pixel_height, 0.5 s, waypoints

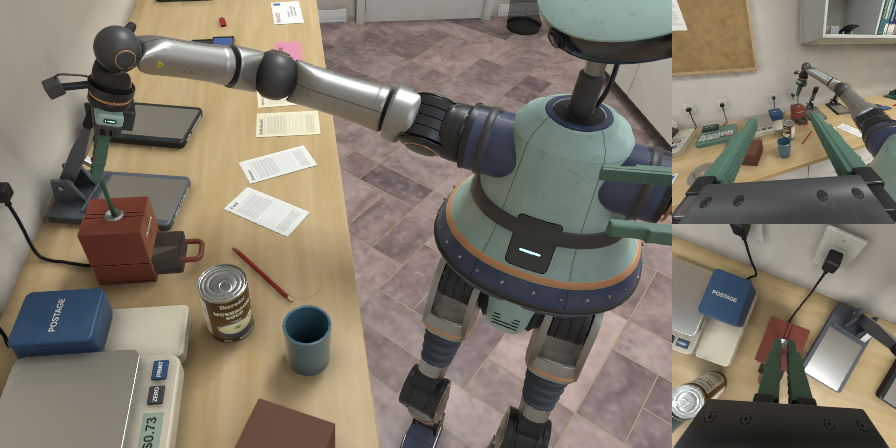R -410 603 754, -37 92 -12, -35 -2 94, 7. L 315 417 472, -97 7 23, 22 -5 97, 80. Camera 847, 0 69 72, 100 0 0

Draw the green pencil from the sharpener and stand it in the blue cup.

R088136321499500500493 L615199430
